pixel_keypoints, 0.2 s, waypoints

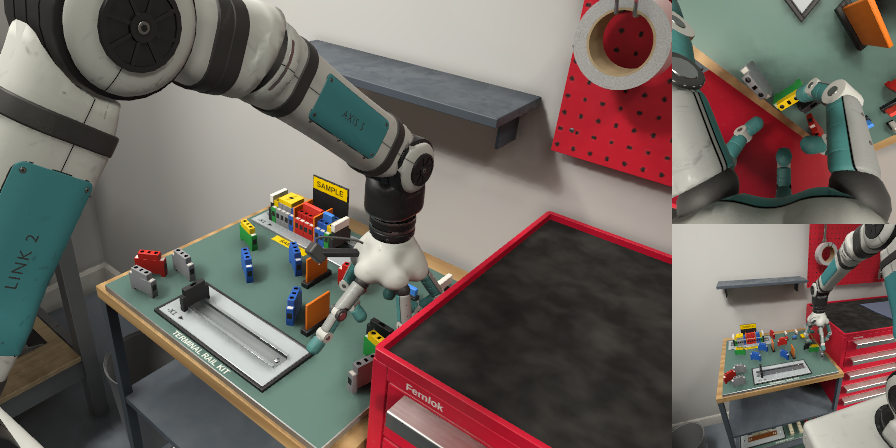R 68 140 870, -3 87 50, 79 -29 54, 101, tips 0 -122 125, 35 -12 146, 16 22 108, -16 22 108, -35 -11 146. Base. Camera 650, 3 -86 -50

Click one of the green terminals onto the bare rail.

R552545502513675502577627502t500499499i500500500m500500500r500500500l500500500 B500500500
